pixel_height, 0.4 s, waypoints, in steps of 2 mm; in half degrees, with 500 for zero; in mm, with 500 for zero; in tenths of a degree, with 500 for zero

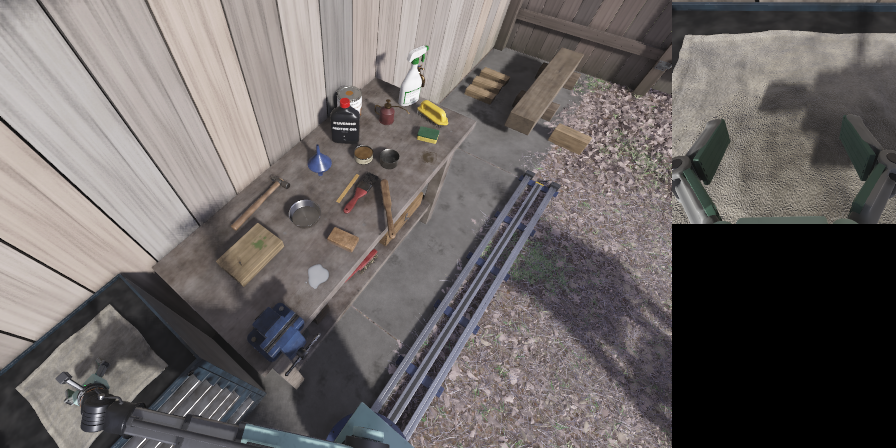R -826 1103 165, -71 52 47, 55 0 83, 96. Base. Camera 2174, -3 84 54, 100 4 0

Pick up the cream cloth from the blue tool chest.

R089374523500499500500
